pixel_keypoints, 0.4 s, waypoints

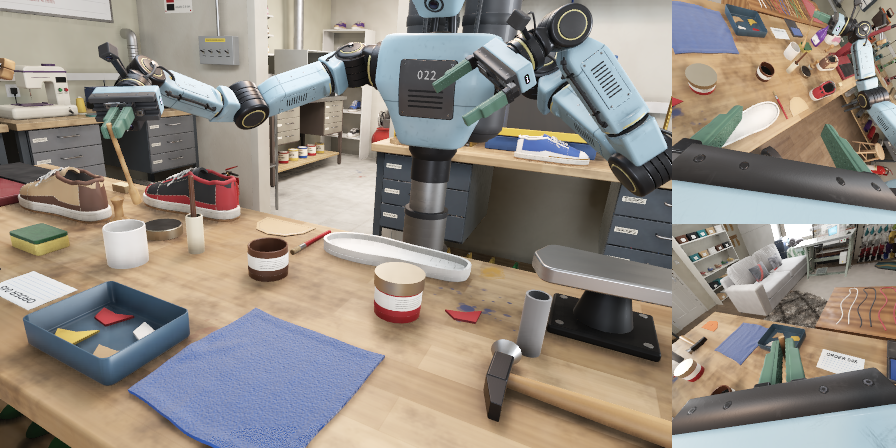R -370 -156 740, 10 65 -75, -100 5 -8, 7. L 210 -219 791, -83 53 19, -27 -67 69, 110. Camera 359, 3 -94 -33

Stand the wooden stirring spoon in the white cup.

R287332491271372480258372480 L678254500
